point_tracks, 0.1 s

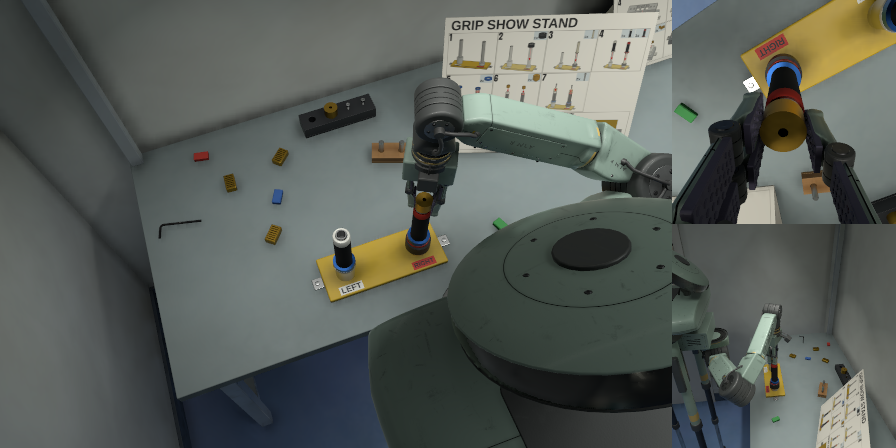R 159 -44 1018, 6 48 88, -98 -13 13, 29. Base. Camera 1893, -6 -47 -88
0: (429.2, 160.3, 0.912)
1: (436.9, 200.3, 1.014)
2: (409.5, 196.9, 1.021)
base: (0.000, 0.000, 0.000)

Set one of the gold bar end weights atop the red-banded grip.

0: (428.5, 160.8, 0.914)
1: (428.4, 199.1, 1.019)
2: (416.6, 199.0, 1.020)
